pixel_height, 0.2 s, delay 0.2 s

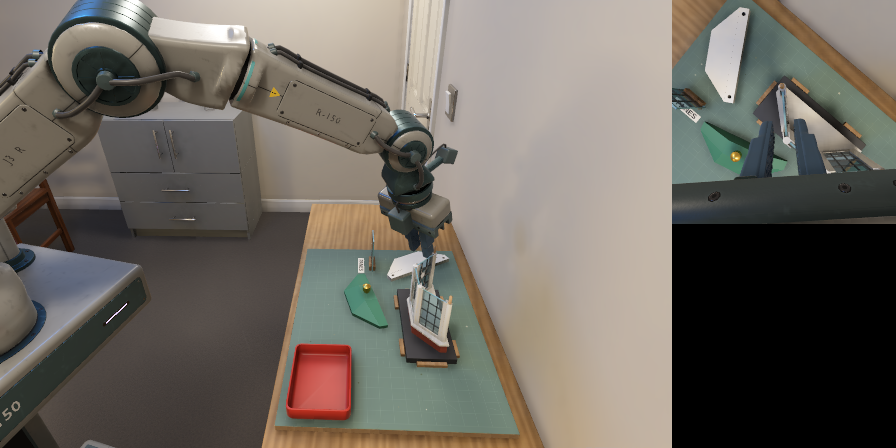R 147 390 586, 26 94 23, 68 0 -74, 18. Camera 554, 0 51 86, 100 1 0

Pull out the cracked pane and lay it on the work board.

R424251145
